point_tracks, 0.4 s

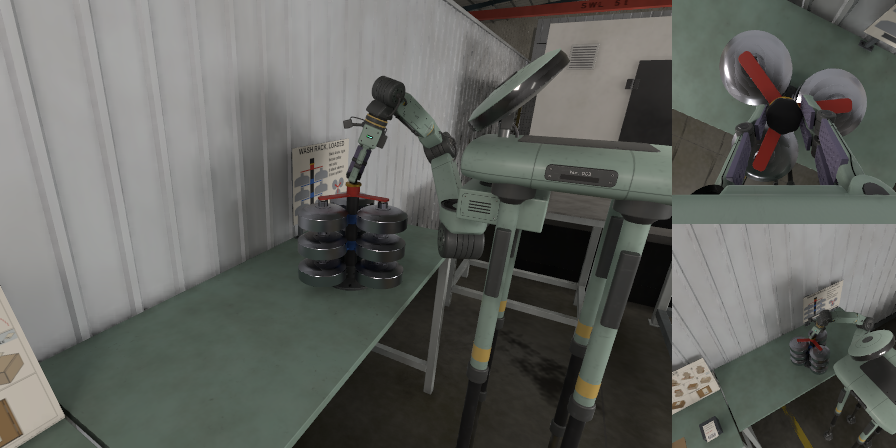R 54 -147 1093, -36 86 35, 13 -33 94, 42. Base. Camera 568, 2 -94 -33
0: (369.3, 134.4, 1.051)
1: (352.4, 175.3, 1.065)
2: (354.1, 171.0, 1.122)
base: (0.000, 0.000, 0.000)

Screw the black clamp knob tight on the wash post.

0: (369.5, 133.4, 1.047)
1: (352.3, 173.9, 1.068)
2: (354.8, 170.4, 1.116)
